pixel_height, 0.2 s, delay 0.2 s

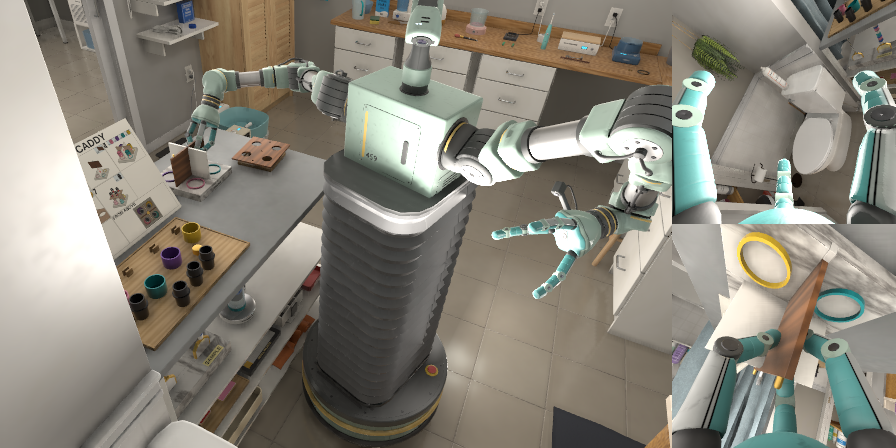R -424 800 1350, -26 76 -60, 92 0 -40, 1, tips 0 -11 146, 6 5 144, -4 5 145. L 382 577 652, -93 21 -31, -25 29 93, 142, tips 0 82 147, 71 -41 147, -71 -41 147. Base. Camera 897, 3 63 78, 100 -5 0

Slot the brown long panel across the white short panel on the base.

R196150094500500500499t500502499i497498498m502498498 L523250321500500500500 B500500500
